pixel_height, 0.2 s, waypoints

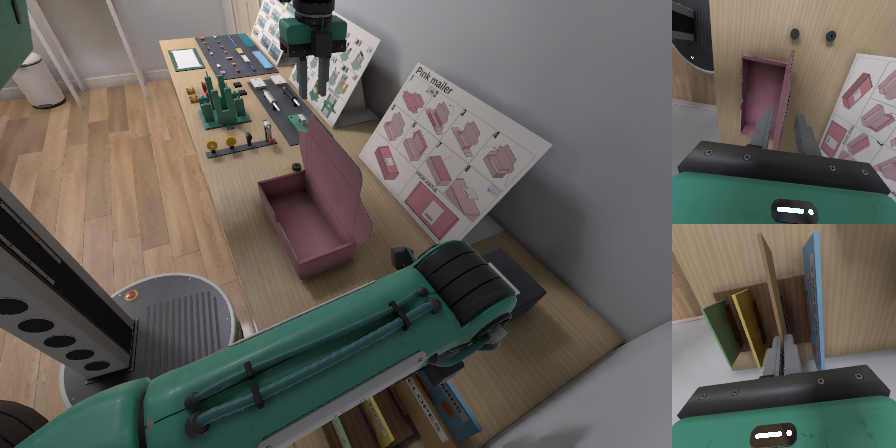R 124 452 145, -1 100 -1, 90 1 44, 3. L -31 277 614, -1 100 0, 89 1 45, 30. Base. Camera 569, 4 74 68, 100 -5 0

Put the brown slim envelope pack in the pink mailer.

R407340172501500499497 L311089293 B500500500
